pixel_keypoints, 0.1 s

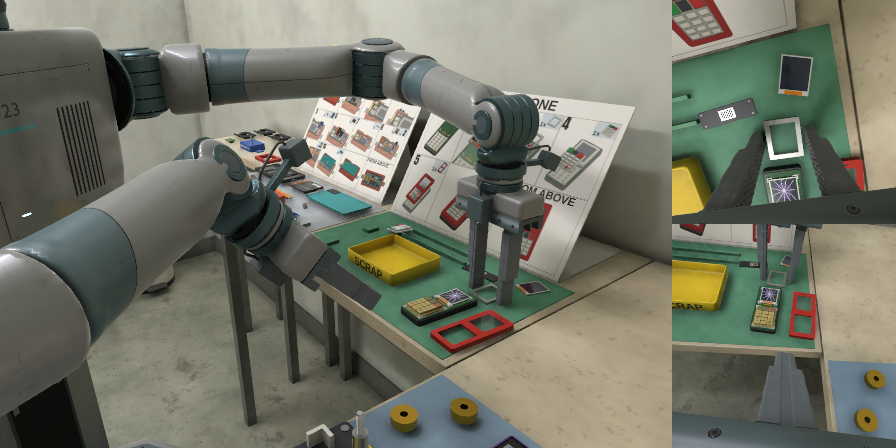R 39 91 658, 65 50 57, 47 32 -82, 0. L 240 99 816, 3 92 38, 48 32 -82, 49. Base. Camera 422, -4 -93 -38

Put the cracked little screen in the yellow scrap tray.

R465539500 L652469485 B500500500
